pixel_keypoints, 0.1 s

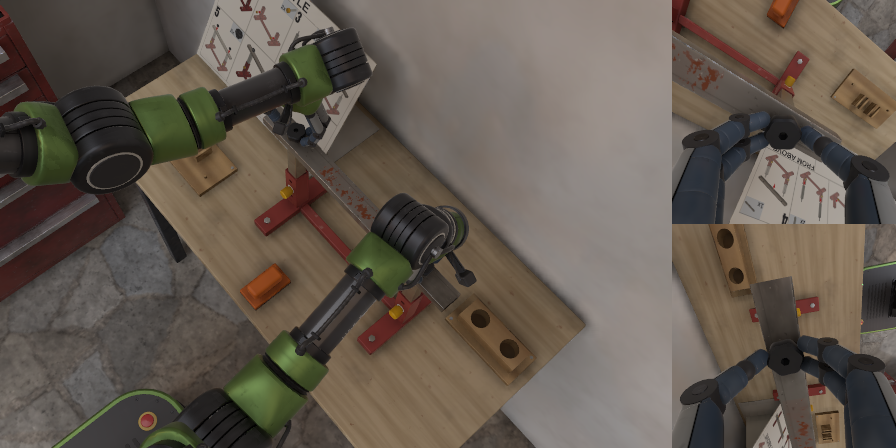R 140 64 1064, -4 41 91, -81 52 -27, 28, tips 0 -23 146, 12 21 147, -12 22 147. L -69 -161 1158, -4 42 91, -93 -35 12, 28, tips 0 23 145, 12 -22 147, -12 -21 147. Base. Camera 1270, 4 -41 -91

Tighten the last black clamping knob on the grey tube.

R600514500595556496578563504t500514495i500491497m500490497 L458296501453351501466367499t500483493i500513496m500512496 B500500500
